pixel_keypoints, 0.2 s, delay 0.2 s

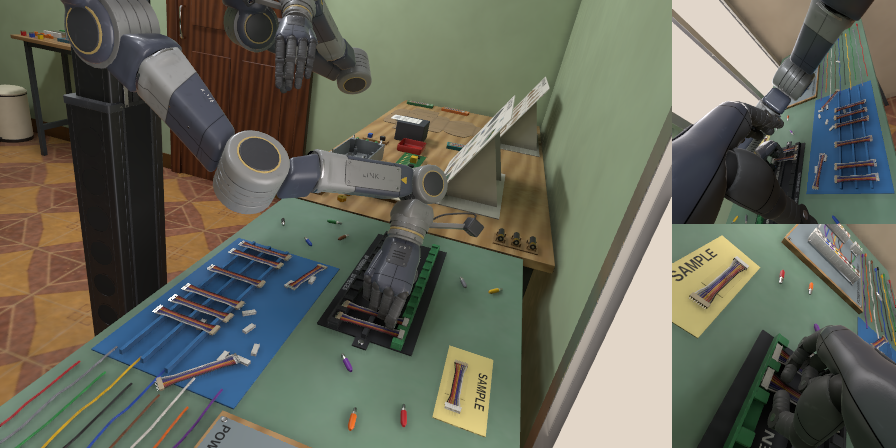R 93 164 792, -13 90 42, -35 36 -87, 3, tips 18 33 107, 19 58 108, 7 44 66, -10 42 59, -21 41 53. L -101 -268 910, -11 98 19, -9 -20 98, 96, tips 15 12 123, 21 -106 124, 4 -106 125, -13 -107 122, -28 -104 102. Base. Camera 490, 12 -89 -44

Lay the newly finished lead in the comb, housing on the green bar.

R568552500556638503552651497t500496500i500503500m500500500r500500500l500500499 L452193500 B500500500
